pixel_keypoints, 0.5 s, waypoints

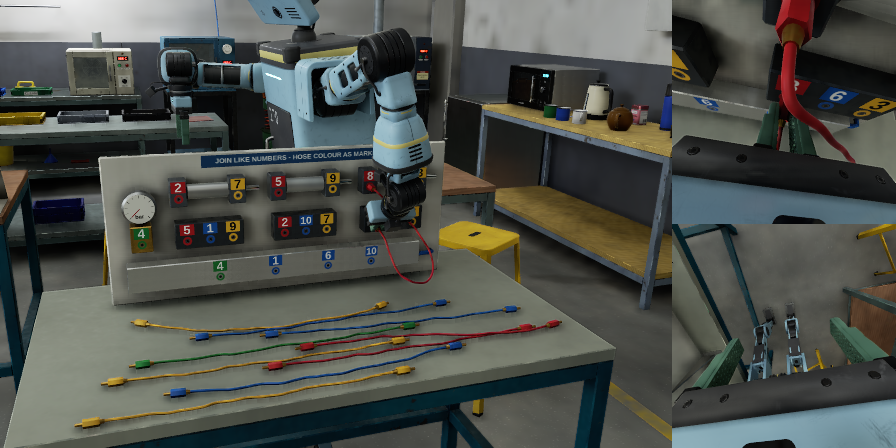R -451 -257 1926, -2 95 31, -34 -29 89, 110. L 106 5 1653, -24 36 90, 95 -9 29, 14. Base. Camera 671, 1 -95 -30

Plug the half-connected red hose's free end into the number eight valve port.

R345307500 L552473514540495513533496516
